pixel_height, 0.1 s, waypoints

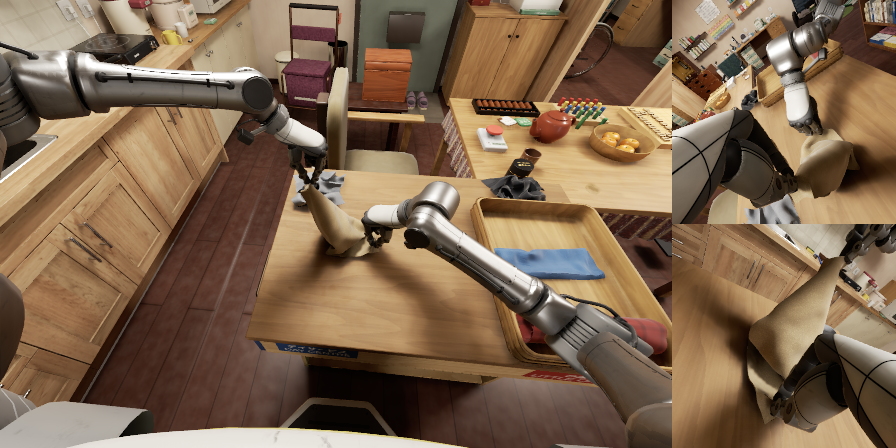R 103 609 432, -2 100 1, -83 -2 56, 0, tips 17 41 134, 19 54 135, 7 49 67, -11 47 60. L -61 444 503, 0 100 0, -100 0 0, 0, tips 17 -41 134, 18 -56 135, 7 -48 68, -11 -47 60. Base. Camera 637, 0 78 63, 100 0 0

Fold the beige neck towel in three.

R374238045500501500500t505536481i507464478m500499501r500500500 L310178193500500500501t505462480i508536478m500500500r500500500 B500500500
